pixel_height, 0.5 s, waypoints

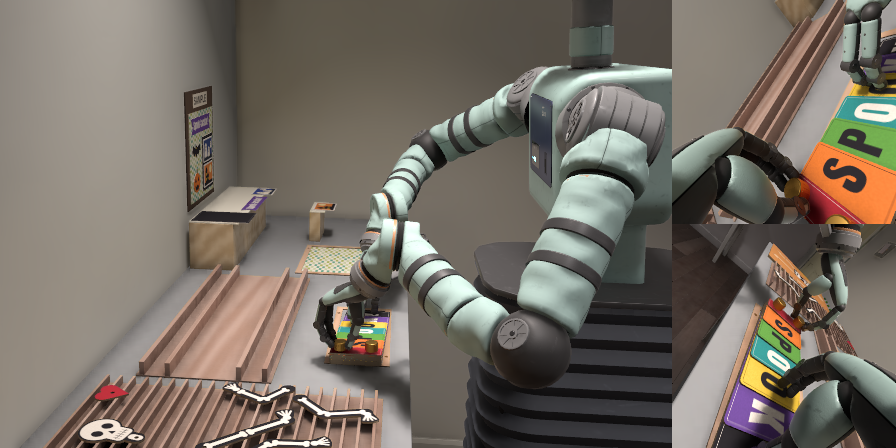R 66 489 1261, -4 100 -6, -48 -7 -88, 60, tips 12 3 105, 20 76 105, 6 75 106. L 16 471 1092, -1 100 0, 90 0 -44, 15, tips 13 -24 105, 20 -53 105, 6 -52 105. Base. Camera 505, 1 25 97, 100 -2 0

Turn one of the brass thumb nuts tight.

R365317007501500499504t500499499i499500501m501506501 L337339036500589500485t500495499i499504499m500502499 B500500500
